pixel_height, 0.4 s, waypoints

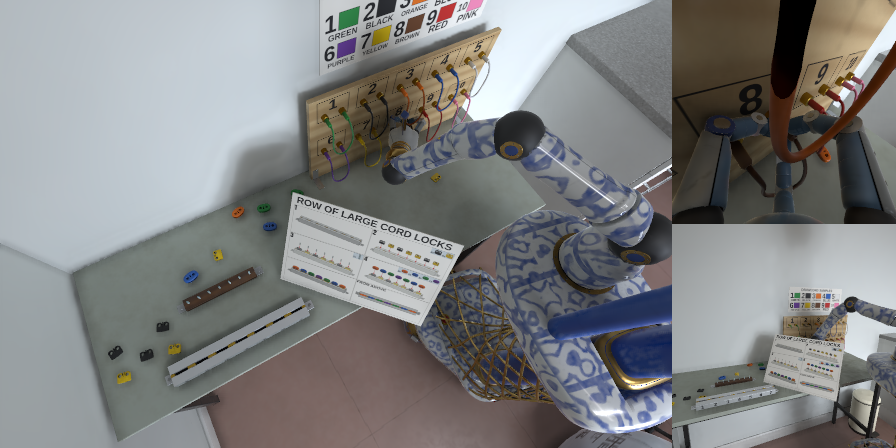R 264 875 751, 28 28 92, 88 31 -36, 7, tips 0 -9 129, 11 6 132, -12 6 132. Base. Camera 1016, 4 91 41, 100 -4 0

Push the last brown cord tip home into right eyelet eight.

R407120141500498501506t500496500i502501500m498501500 B500500500
